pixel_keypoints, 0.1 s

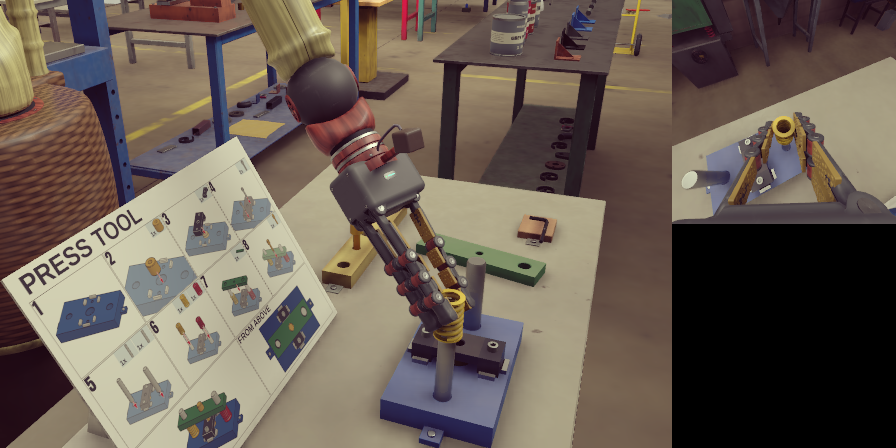R 122 85 747, 50 85 -15, -72 32 -62, 31. Base. Camera 567, -1 -90 -44

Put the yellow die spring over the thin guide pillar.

R554481504620607500596629508 B500500500
